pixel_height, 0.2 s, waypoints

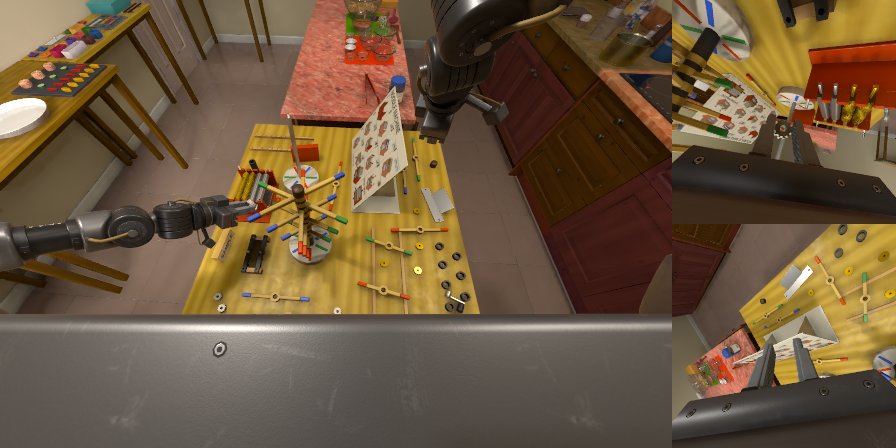R 222 333 430, 29 86 41, -32 49 -81, 26. L -278 585 401, 53 59 60, -80 12 59, 23. Base. Head 0 60. Camera 752, 0 87 50, 100 0 0

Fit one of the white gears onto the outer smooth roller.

R434131420 L248212133486481473477 B500500500 E500500
